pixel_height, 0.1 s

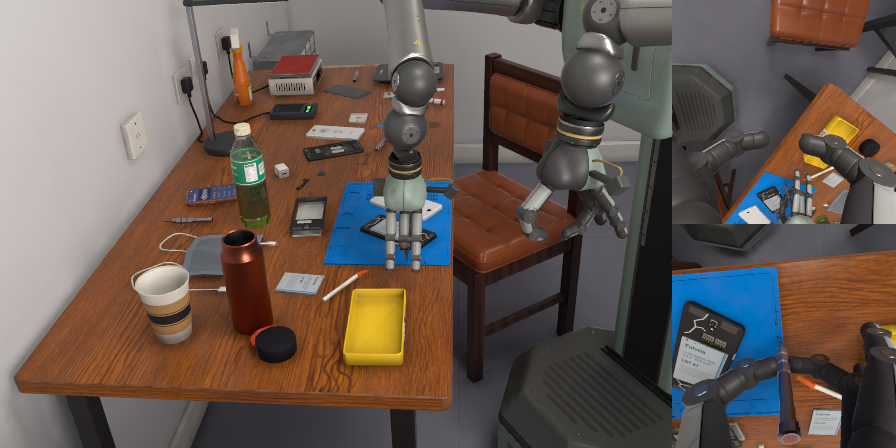R 74 715 1168, -3 100 1, -14 1 -99, 5, tips 0 -13 129, 23 81 144, 0 10 131, -23 81 144. L 266 553 884, -17 98 -8, -91 -18 -37, 26, tips 0 23 129, 23 -102 129, 0 -21 131, -23 -102 129. Base. Camera 770, -4 49 87, 100 8 0

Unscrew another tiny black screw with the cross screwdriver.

R404240058500500500495t500521484i500501500m500467468r500501500 L553238217500500500501t500501500i500500500m500500500 B500500500
